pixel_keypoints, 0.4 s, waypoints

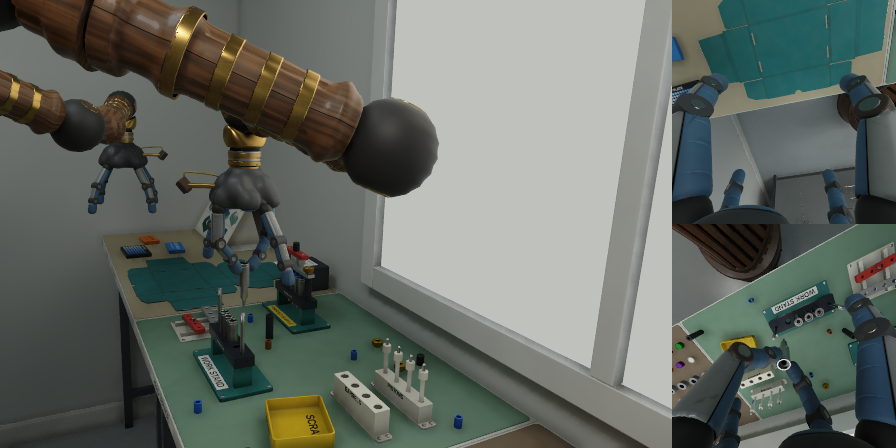R -170 74 977, -4 98 20, 67 -12 73, 13, tips 0 -17 178, 116 0 177, 0 16 178, -119 0 176. L -621 -61 1550, -4 98 20, 88 13 -46, 195, tips 0 110 179, 110 0 179, 0 -110 179, -110 0 179. Camera 520, 4 -98 -20

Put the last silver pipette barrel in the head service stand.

R400517523396610529404606518t500511494i500500500m500484491r504500501 L288407500316474500266462500
